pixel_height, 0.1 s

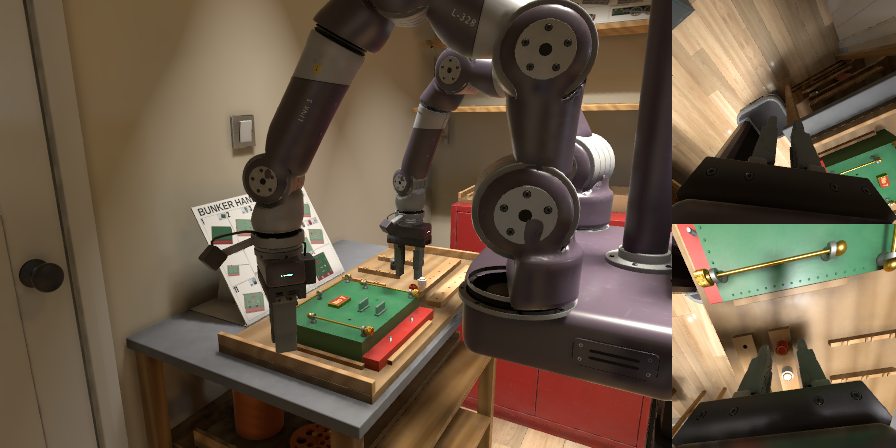R 167 406 1128, -1 100 -1, -84 0 54, 36. L -80 314 618, 0 100 0, -29 0 96, 22. Base. Camera 494, -1 24 97, 100 3 0

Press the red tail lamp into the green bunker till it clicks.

R413273078501500499500 L283337180500500500500 B500500500
